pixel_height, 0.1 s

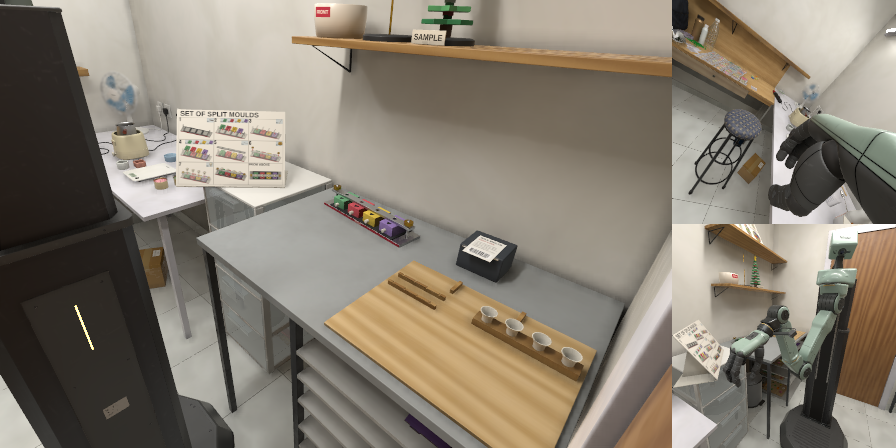R -874 393 1165, -10 98 17, -47 -20 86, 37, tips 19 28 148, 31 84 150, 9 84 150, -13 48 80. Base. Camera 594, 2 48 88, 100 -3 0

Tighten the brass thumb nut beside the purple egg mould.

R066150201500500500501t500500500i500500500r500500500 B449500500
